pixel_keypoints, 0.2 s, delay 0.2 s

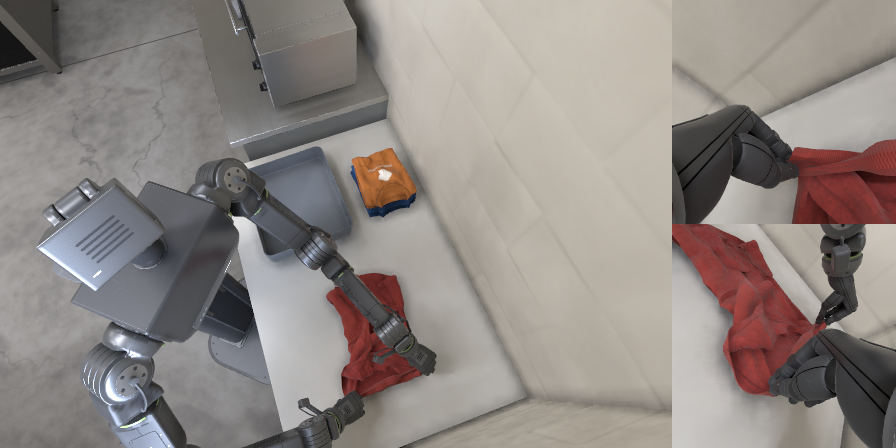R 40 496 1045, 9 37 93, 82 -55 14, 0, tips 13 36 105, 19 41 105, 5 42 105, -10 38 103, -23 40 92. L 246 416 1069, 21 50 84, -77 -45 46, 0, tips 11 -30 105, 16 -42 105, 3 -41 105, -11 -38 103, -23 -40 92. Base. Camera 1208, -5 -40 -92

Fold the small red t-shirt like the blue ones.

R510767503510766502516759502t502525488i497486493m499493497l500500500 L583703503581713502587719502t504475489i499514494m501505497r500500500l500500500 B500500500
